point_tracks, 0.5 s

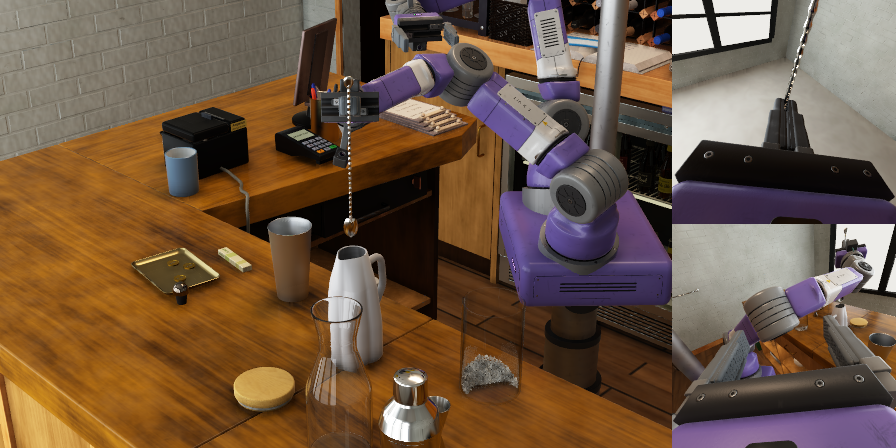R 192 -370 2154, 18 47 -86, -98 8 -16, 94. L 20 -185 1647, -3 9 -100, 100 -1 -3, 3. Camera 983, -2 -91 -42
0: (414.6, 23.4, 2.258)
1: (456.0, 40.0, 2.164)
2: (401.9, 43.1, 2.145)
10: (349.3, 106.6, 1.767)
11: (355.5, 104.6, 1.647)
12: (340.7, 104.8, 1.648)

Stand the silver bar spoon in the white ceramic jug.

0: (414.5, 23.4, 2.258)
1: (455.9, 40.1, 2.164)
2: (401.8, 43.1, 2.145)
10: (349.3, 117.4, 1.776)
11: (354.5, 116.3, 1.656)
12: (341.7, 116.5, 1.657)
